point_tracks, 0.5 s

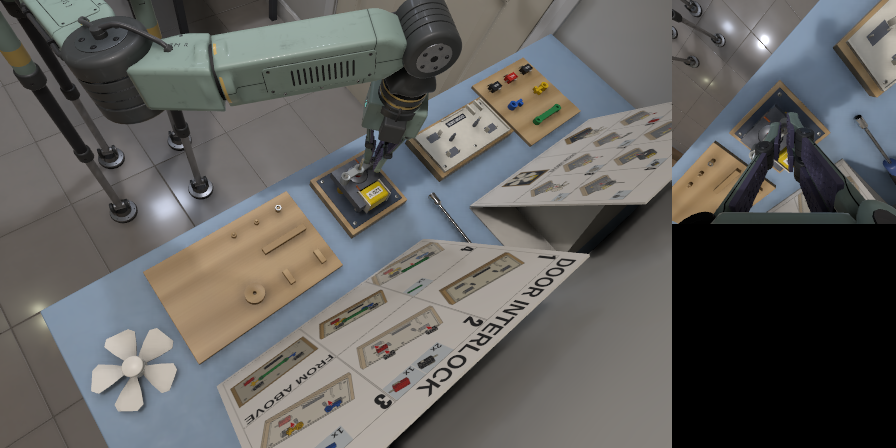R 66 -118 687, -16 41 90, 98 19 9, 6. Camera 642, 16 -41 -90
0: (393.6, 107.8, 0.579)
1: (365.8, 153.0, 0.685)
2: (380.5, 156.1, 0.688)

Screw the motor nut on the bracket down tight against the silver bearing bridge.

0: (394.0, 107.2, 0.580)
1: (371.5, 149.1, 0.691)
2: (375.8, 158.7, 0.684)
